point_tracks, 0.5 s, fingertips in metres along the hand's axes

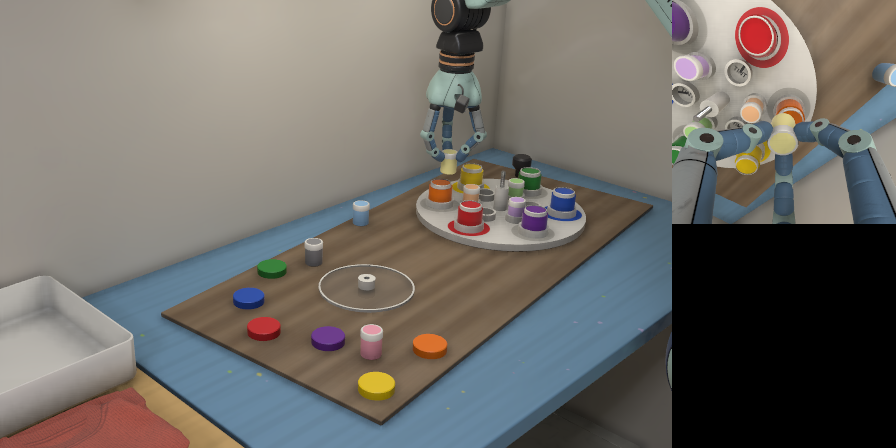R 199 -125 1521, -2 91 41, -87 -22 44, 22, tips 0 -20 144, 16 10 144, -16 9 144. Base. Camera 628, 1 -91 -41
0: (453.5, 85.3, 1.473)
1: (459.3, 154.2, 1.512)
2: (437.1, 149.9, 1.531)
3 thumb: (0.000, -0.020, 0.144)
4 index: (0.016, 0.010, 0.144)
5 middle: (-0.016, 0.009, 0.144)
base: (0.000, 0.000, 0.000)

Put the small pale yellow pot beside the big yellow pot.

0: (491.5, 98.7, 1.524)
1: (491.6, 164.7, 1.564)
2: (479.2, 160.8, 1.582)
3 thumb: (0.000, 0.001, 0.131)
4 index: (-0.010, -0.008, 0.124)
5 middle: (0.011, -0.006, 0.125)
